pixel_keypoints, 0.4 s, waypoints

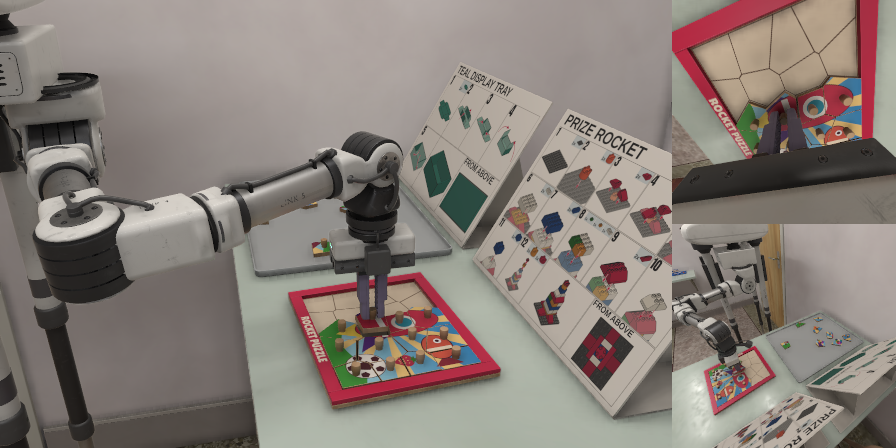R 52 121 915, 3 92 40, 98 -9 15, 11. Base. Camera 526, -2 -91 -41

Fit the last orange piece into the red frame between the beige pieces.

R534524502527638503541635501 B500500500
